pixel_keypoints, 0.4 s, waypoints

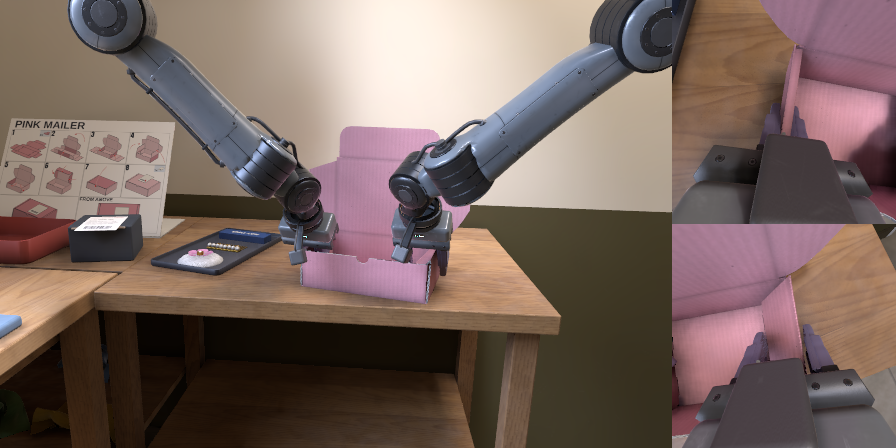R 164 74 930, 19 68 71, 95 7 -32, 53. L -32 70 995, 17 63 76, 95 11 -30, 13. Base. Camera 1130, 2 -97 -24

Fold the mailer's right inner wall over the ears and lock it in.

R586501492573557499609564501 L469502503488557507477555504 B500500500
